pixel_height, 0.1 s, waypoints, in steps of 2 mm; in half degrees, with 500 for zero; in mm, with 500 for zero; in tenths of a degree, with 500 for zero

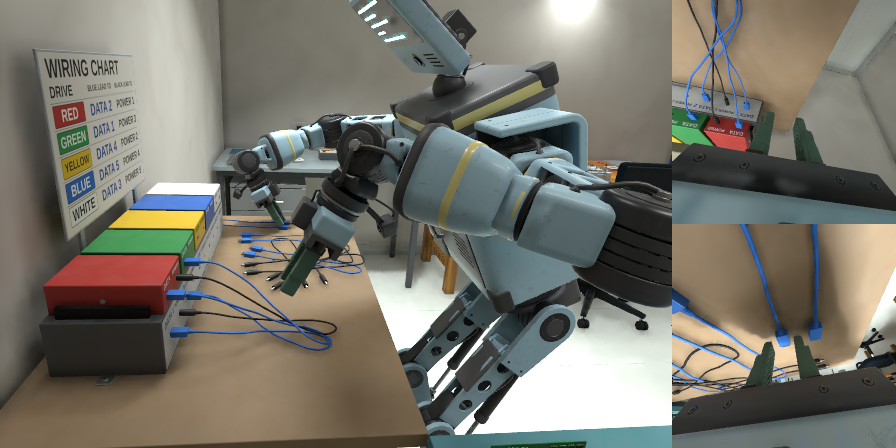R -152 459 1294, 51 86 -2, 4 0 100, 28. L -51 285 555, -49 87 -6, 10 -1 -99, 28. Base. Camera 1288, 2 34 94, 100 -5 0

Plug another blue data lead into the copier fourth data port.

R281222411500499500500 L290279501 B500500500
